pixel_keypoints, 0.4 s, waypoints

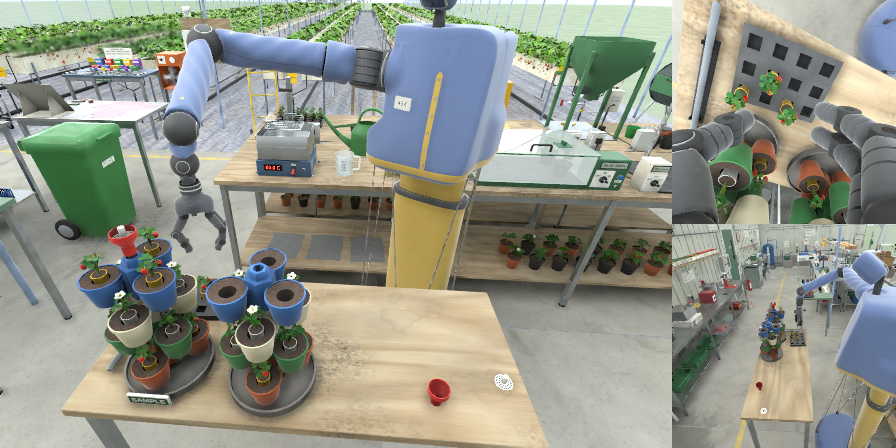R -416 64 1108, 2 88 47, 96 -15 24, 65, tips 0 -45 176, 15 43 178, -15 43 178. Base. Camera 895, 1 -84 -54

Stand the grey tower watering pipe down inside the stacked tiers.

R340498591335546591357546575t500500500i500500500m500500500 B500500500
